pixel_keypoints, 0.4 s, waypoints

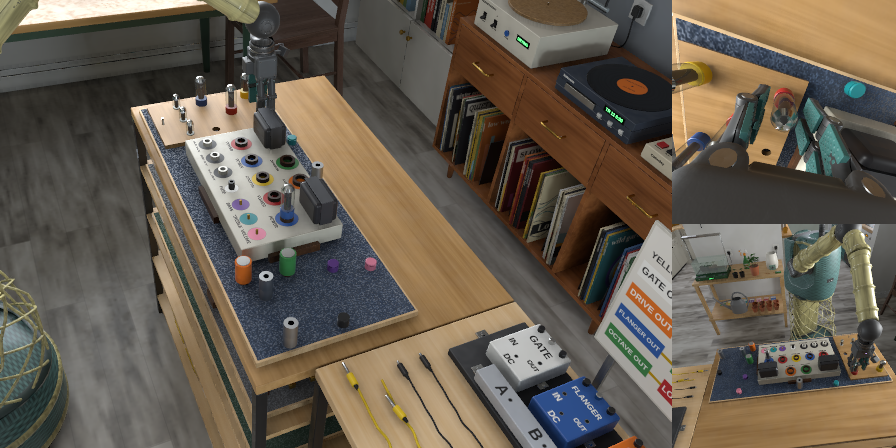R -199 -330 1845, -8 74 67, 43 63 -64, 46. Base. Camera 1096, 8 -74 -67

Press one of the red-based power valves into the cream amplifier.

R426255500423309494428319506
